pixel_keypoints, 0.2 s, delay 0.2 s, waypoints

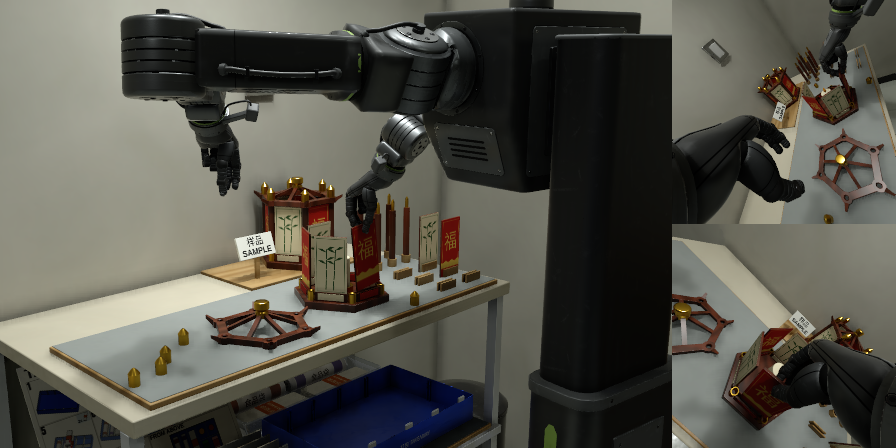R 52 6 1504, 4 99 16, -77 -8 64, 0, tips 13 34 104, 18 47 104, 3 46 102, -8 34 55, -18 33 50. L -181 -63 1309, 1 97 22, -9 22 -97, 43, tips 12 -11 104, 20 -67 105, 6 -67 105, -8 -34 55, -18 -33 50. Base. Camera 507, 0 -98 -22

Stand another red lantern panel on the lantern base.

R524415500530508498520507500t501510497i499496499m500496498r500500501l500499500 L389334500387447502395437498t500500500i500500500r500501500l500500501 B500500500
